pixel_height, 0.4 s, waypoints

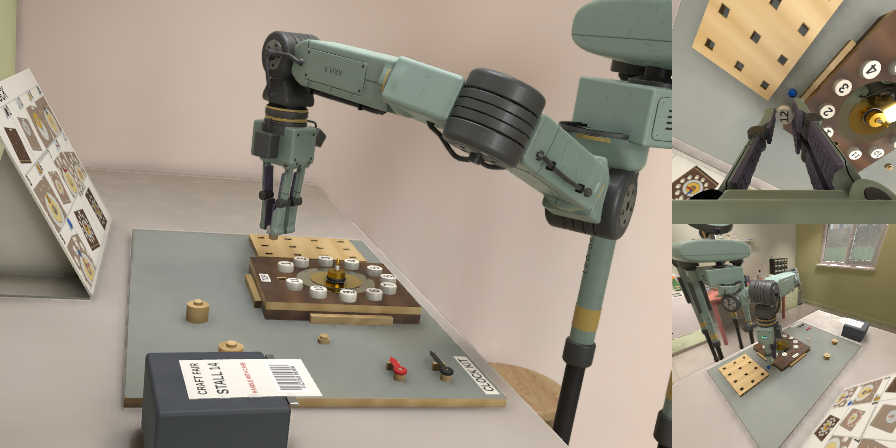R -59 295 1201, -1 100 1, 77 1 -64, 21. Base. Camera 383, 3 24 97, 99 -11 0

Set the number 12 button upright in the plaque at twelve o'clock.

R282239085500427499479 B500500500
